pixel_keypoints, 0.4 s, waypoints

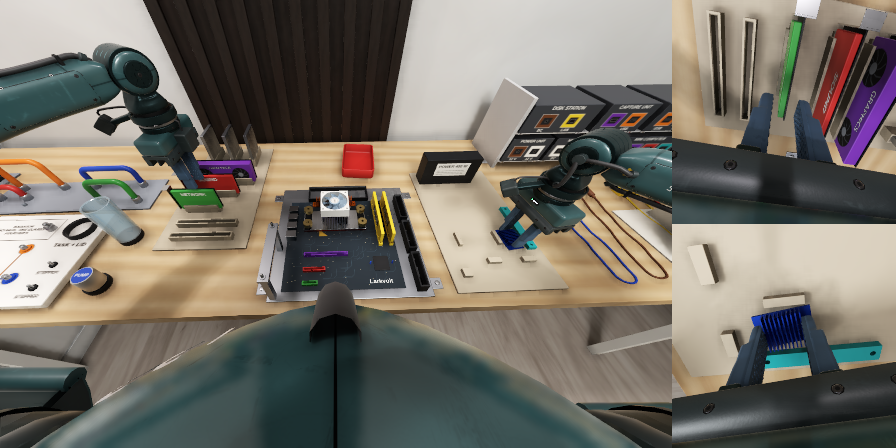R 399 24 506, 0 65 76, -16 -75 64, 35. L -319 -101 502, 0 64 77, 3 -76 64, 23. Base. Head 0 50. Camera 427, 0 -64 -77

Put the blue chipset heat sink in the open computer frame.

R713455500678520522672509479 L318354503355423503348441503 B500500500
